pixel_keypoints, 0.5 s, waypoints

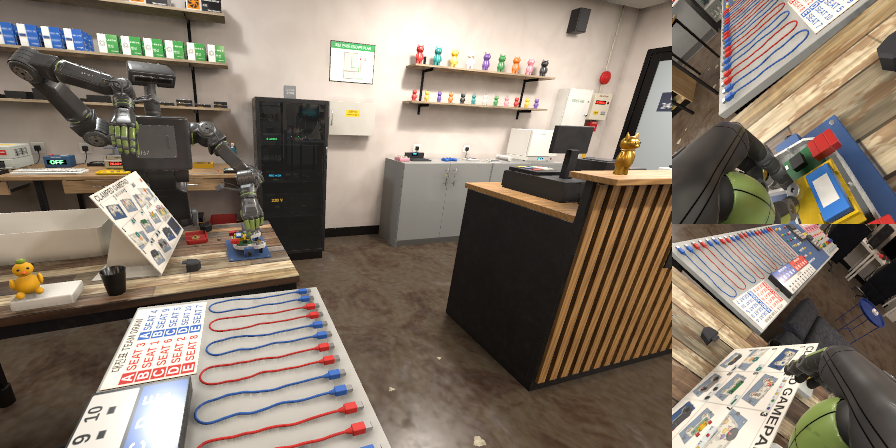R -714 -264 1106, -4 95 32, 41 31 -86, 96, tips 15 -12 123, 21 106 124, 4 106 125, -13 107 122, -28 104 102. L -332 41 1197, -4 94 34, -38 -33 87, 0, tips 13 -37 123, 16 -58 124, 6 -44 68, -9 -40 60, -21 -40 54. Base. Camera 1244, 4 -95 -32

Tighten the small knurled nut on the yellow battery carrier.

R292333499300384499295390499 L411470498414513498412516497t501501501i500499500m500500499r500500499l500500499 B500500500
